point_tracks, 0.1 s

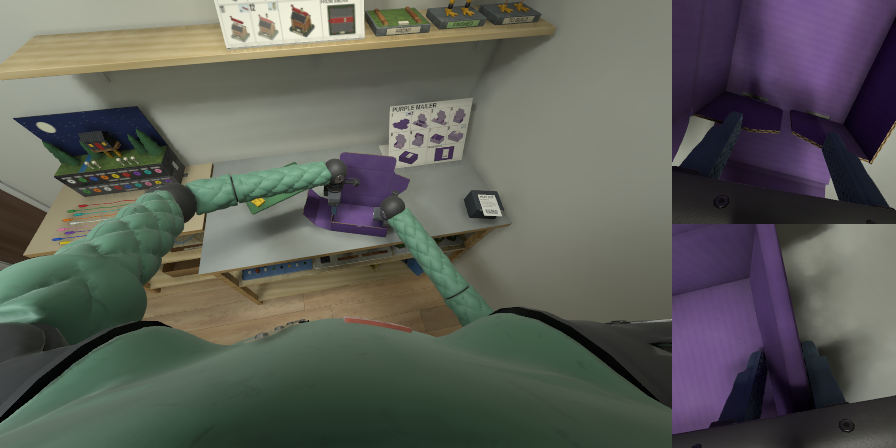R 215 -19 1016, 5 18 98, 99 11 -7, 33. L -4 -84 983, 0 50 86, -8 86 -50, 73. Base. Camera 889, 0 -51 -86
0: (387.2, 212.7, 0.898)
1: (376.6, 218.1, 1.018)
2: (388.3, 219.4, 1.014)
10: (334.0, 186.1, 0.879)
11: (333.2, 212.7, 0.959)
12: (334.8, 195.3, 1.006)
base: (0.000, 0.000, 0.000)

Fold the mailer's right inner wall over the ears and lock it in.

0: (390.2, 213.0, 0.899)
1: (381.3, 218.7, 1.018)
2: (388.9, 219.5, 1.015)
10: (334.0, 187.3, 0.885)
11: (333.2, 213.7, 0.964)
12: (334.8, 196.4, 1.012)
